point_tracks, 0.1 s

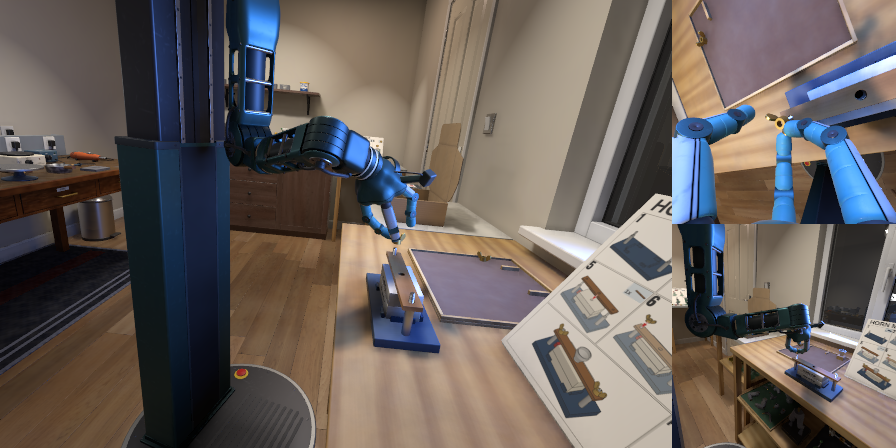R 115 18 640, 33 80 51, -79 52 -31, 26, tips 0 -46 153, 8 4 150, -8 5 150. Base. Camera 309, 9 -95 -29
0: (376.9, 180.6, 0.579)
1: (400.6, 226.0, 0.647)
2: (383.7, 238.3, 0.633)
3: (0.000, -0.046, 0.153)
4: (0.008, 0.004, 0.150)
5: (-0.008, 0.005, 0.150)
base: (0.000, 0.000, 0.000)

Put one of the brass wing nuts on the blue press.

0: (374.4, 183.4, 0.578)
1: (396.3, 229.7, 0.645)
2: (384.9, 238.2, 0.636)
4: (-0.002, -0.001, 0.144)
5: (0.001, -0.001, 0.144)
